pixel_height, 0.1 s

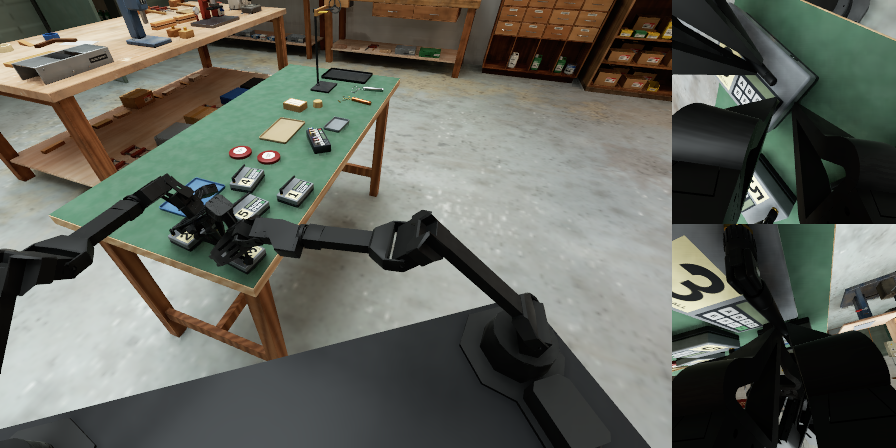R -286 593 536, -63 67 39, -53 0 -85, 6. L -312 616 572, 54 83 -17, -82 56 11, 16. Camera 651, 0 69 72, 100 0 0

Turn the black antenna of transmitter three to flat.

R225246057501500500496 L221241035500500500499
